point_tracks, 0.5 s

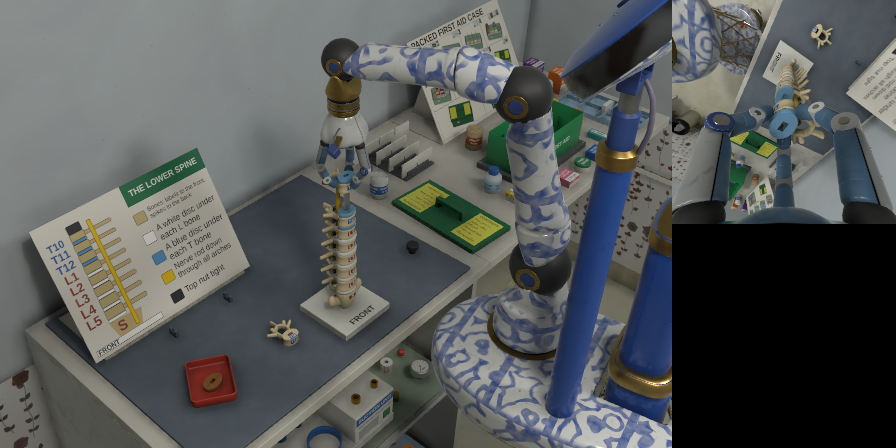R 19 -89 1664, 3 80 59, -74 -38 56, 28, tips 0 -22 146, 20 11 146, -19 11 146. Base. Camera 2102, -1 -79 -61
0: (343.1, 123.2, 1.593)
1: (354.1, 181.6, 1.650)
2: (335.6, 172.9, 1.677)
3: (0.000, -0.022, 0.146)
4: (0.020, 0.011, 0.146)
5: (-0.019, 0.011, 0.146)
base: (0.000, 0.000, 0.000)

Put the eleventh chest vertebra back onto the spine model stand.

0: (344.6, 133.9, 1.603)
1: (351.5, 189.7, 1.667)
2: (338.7, 183.3, 1.685)
3: (0.000, -0.013, 0.142)
4: (0.010, 0.004, 0.142)
5: (-0.008, 0.004, 0.142)
